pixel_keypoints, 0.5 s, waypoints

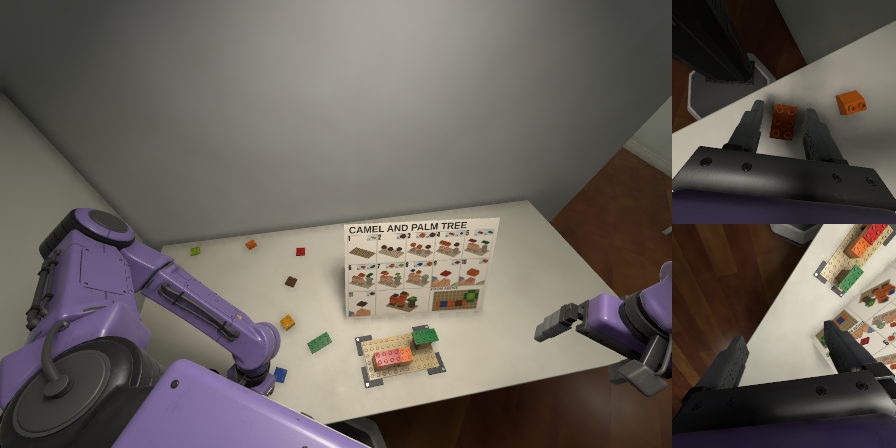R 394 207 417, 0 65 76, -81 -45 38, 94. L -207 428 591, -23 90 37, -88 -35 30, 49. Base. Camera 1537, 0 -65 -76

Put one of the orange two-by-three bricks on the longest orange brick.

R807650502 L417724536400764533423788534 B500500500
